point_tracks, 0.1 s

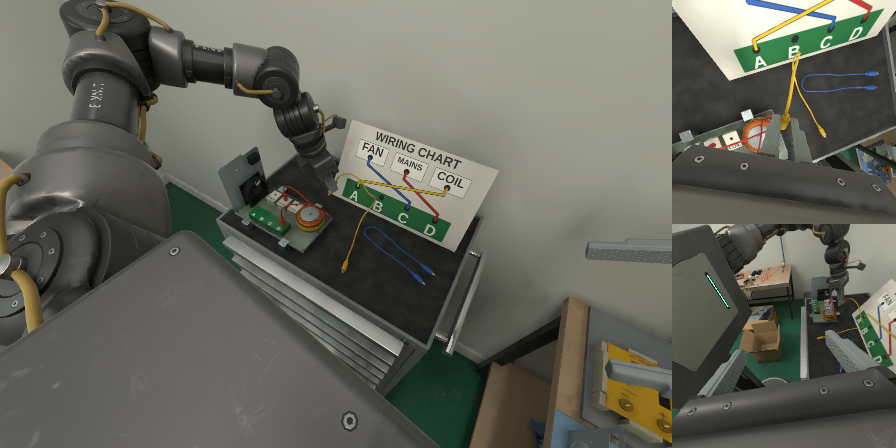R 254 73 251, -84 0 55, 37 -74 56, 110. L -12 -100 705, 31 55 77, 43 64 -63, 11. Base. Head 39 51. Camera 649, 0 -63 -78
0: (859.2, 331.0, 0.186)
1: (629.2, 377.9, 0.215)
2: (600.1, 246.5, 0.288)
10: (312.7, 148.5, 0.612)
11: (332.9, 187.5, 0.695)
12: (327.9, 180.8, 0.715)
base: (0.000, 0.000, 0.000)
head: (0.681, 0.888)

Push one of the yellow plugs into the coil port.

0: (859.0, 330.7, 0.186)
1: (629.2, 377.7, 0.215)
2: (600.1, 246.4, 0.288)
10: (290.8, 150.0, 0.643)
11: (319.4, 179.9, 0.730)
12: (316.7, 175.6, 0.742)
head: (0.680, 0.887)
